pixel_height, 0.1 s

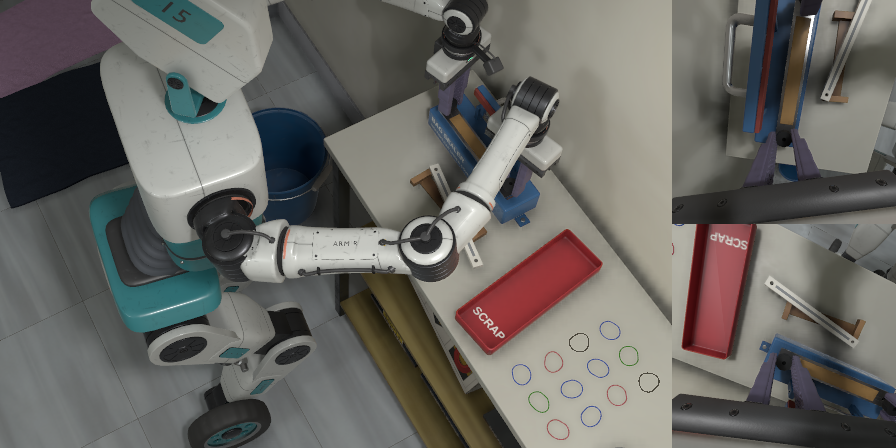R 310 1529 922, 0 100 0, -70 0 72, 25. L 210 1530 1104, 0 100 0, -69 0 -72, 24. Base. Camera 1620, -1 88 48, 100 1 0

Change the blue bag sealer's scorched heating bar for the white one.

R510181094500500500475 L450100094500500500476 B500500500
